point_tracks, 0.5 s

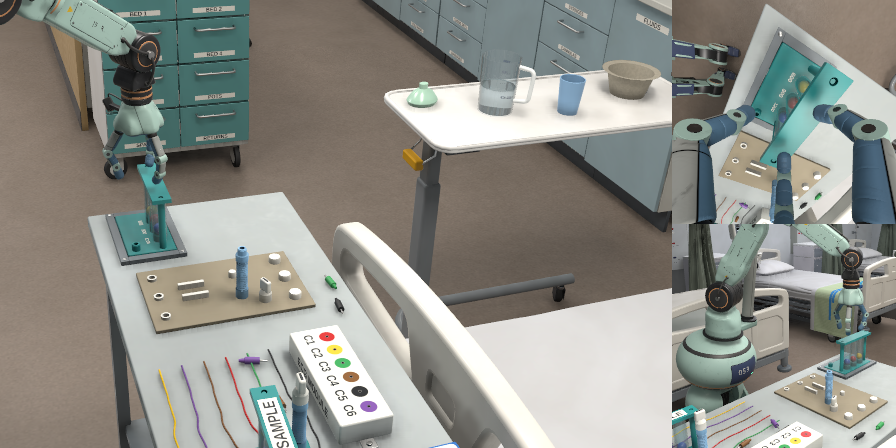R -388 -108 1901, -4 87 50, 94 -14 32, 70, tips 0 -43 147, 38 22 147, -37 21 148. Base. Camera 1018, 5 -87 -49
0: (137.1, 113.2, 1.842)
1: (117.9, 171.5, 1.887)
2: (163.2, 166.1, 1.916)
3: (0.000, -0.043, 0.147)
4: (0.038, 0.022, 0.147)
5: (-0.037, 0.021, 0.148)
base: (0.000, 0.000, 0.000)

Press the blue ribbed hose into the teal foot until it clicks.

0: (142.0, 115.6, 1.832)
1: (128.8, 173.4, 1.881)
2: (161.6, 169.4, 1.903)
3: (0.000, -0.030, 0.147)
4: (0.027, 0.015, 0.147)
5: (-0.026, 0.016, 0.147)
